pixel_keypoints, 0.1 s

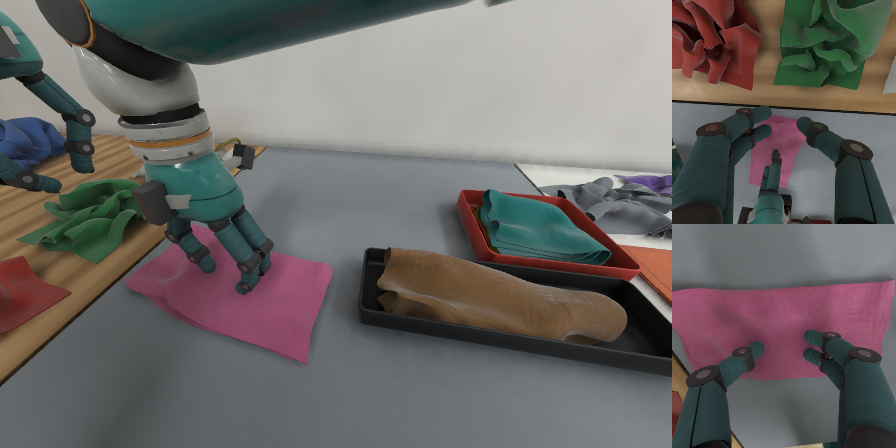R -133 55 292, 0 79 61, 94 21 -27, 43, tips 0 -31 145, 12 30 146, -12 29 146. L -306 -61 265, 0 79 61, 17 -60 78, 27, tips 0 23 146, 12 -22 146, -12 -21 146. Base. Head 12 38. Camera 248, 0 -79 -62

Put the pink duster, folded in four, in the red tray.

R356439511369559510414580507t500500500i500500500m500500500 L129208500247403506196432493t500501500i500500500m500500500
